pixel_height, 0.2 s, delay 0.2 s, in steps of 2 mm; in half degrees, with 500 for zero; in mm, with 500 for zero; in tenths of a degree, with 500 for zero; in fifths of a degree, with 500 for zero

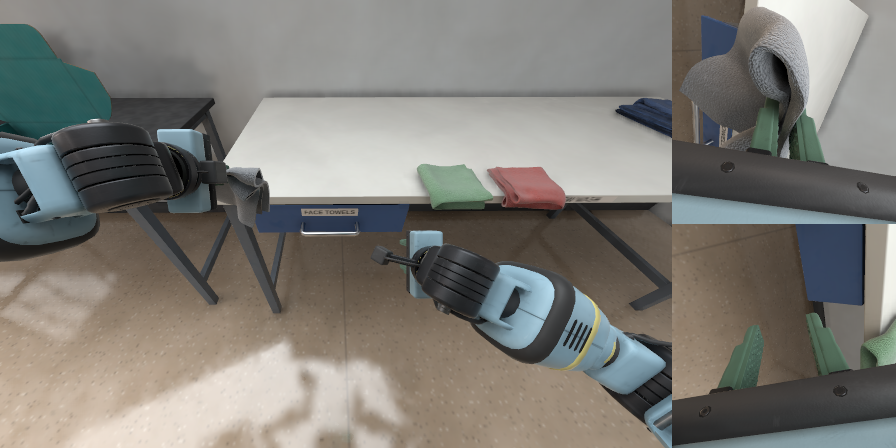R 151 403 300, -1 71 71, -1 -71 71, 41. L -213 242 366, -1 57 82, -1 -82 57, 11. Base. Head 0 46. Camera 1183, 0 72 70, 100 0 0

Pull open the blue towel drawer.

R374248384508500501500 L213174471499500500495 B500500500 E500500
